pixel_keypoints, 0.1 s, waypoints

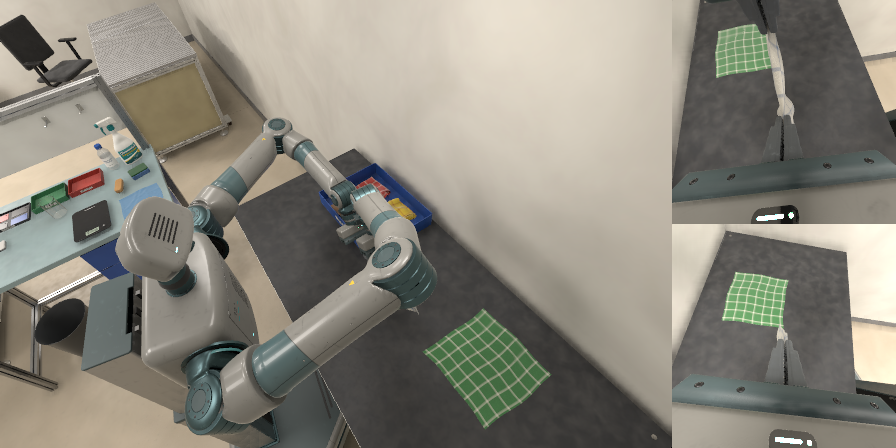R 179 161 995, 39 87 30, -86 46 -23, 2. L 126 135 1137, 39 87 30, -86 46 -23, 2. Base. Camera 1150, -13 -63 -77

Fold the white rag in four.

R559524511573573517570576519 L534504505544551513547548511 B500499500
